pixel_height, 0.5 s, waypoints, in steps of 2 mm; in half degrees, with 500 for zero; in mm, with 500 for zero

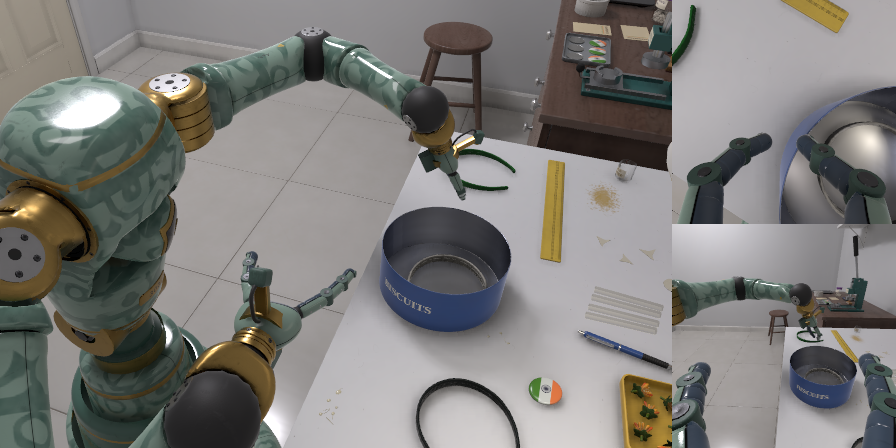R -34 385 382, 30 7 95, 95 -7 -30, 83, tips 0 -50 96, 0 49 97. L 203 572 748, 42 90 7, 17 0 -99, 14, tips 0 13 97, 0 -12 97. Camera 1436, 0 65 76, 100 0 0

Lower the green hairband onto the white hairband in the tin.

R298267526 L455151422502435498501i500500500
